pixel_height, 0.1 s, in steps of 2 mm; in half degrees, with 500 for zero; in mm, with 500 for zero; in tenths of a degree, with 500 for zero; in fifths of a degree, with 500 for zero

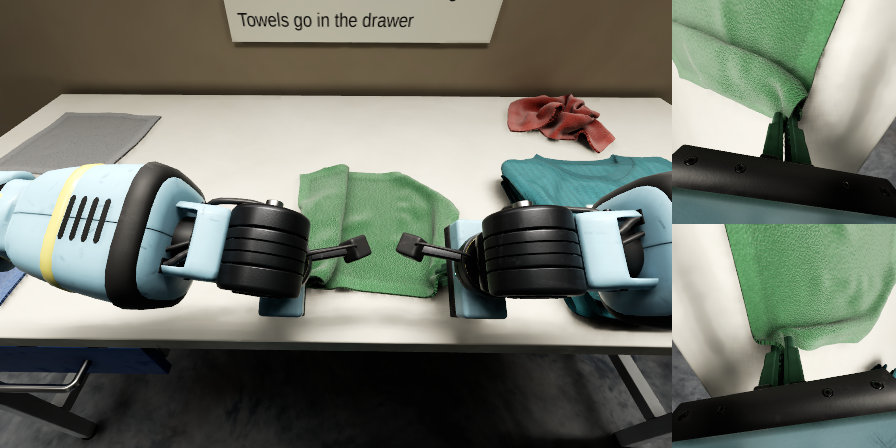R 162 393 271, -1 87 49, 2 -49 87, 3. L -60 392 274, 0 87 50, -3 50 -87, 5. Base. Head 0 46. Camera 1216, 0 72 70, 100 0 0

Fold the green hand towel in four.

R444276411500500500497 L295273412500500500510 B500500500
